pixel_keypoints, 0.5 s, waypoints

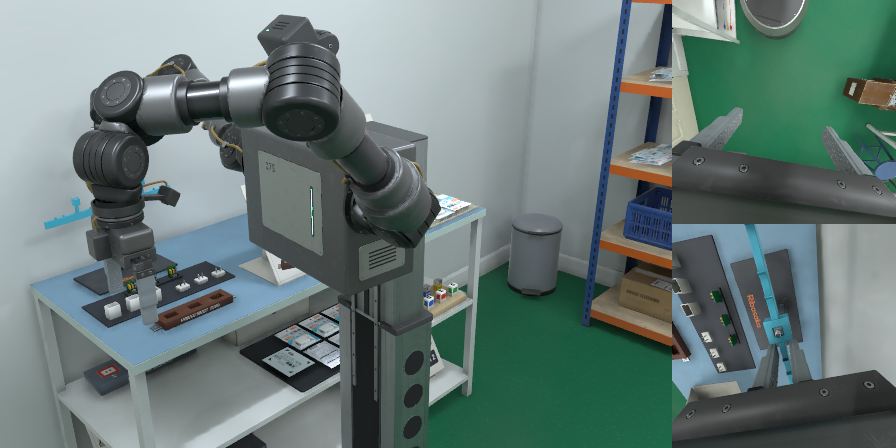R -627 -74 2028, 2 93 38, -74 -24 63, 16. L -292 107 1004, 2 93 38, 61 28 -74, 110. Base. Camera 1703, -2 -93 -38

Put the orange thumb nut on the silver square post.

R289392477297458472292450482 L285494500 B500500500
